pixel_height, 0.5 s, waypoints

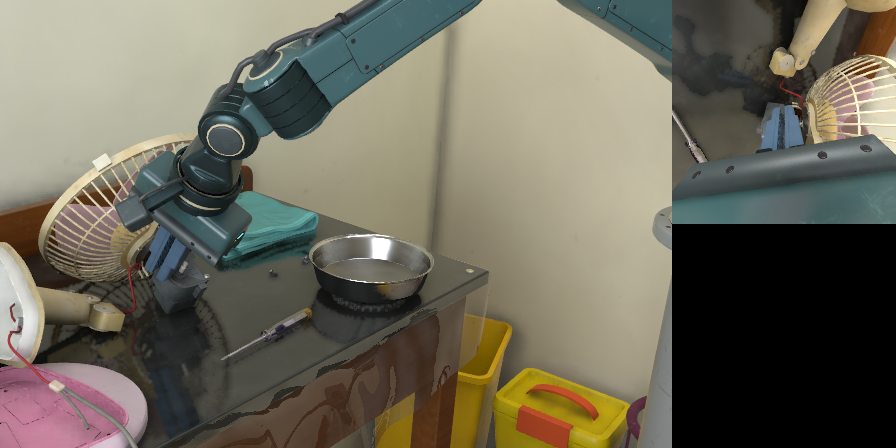R -169 356 810, -40 82 41, -81 -52 27, 5. Camera 426, 1 35 94, 100 -4 0

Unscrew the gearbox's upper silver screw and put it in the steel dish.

R159262071486530515502
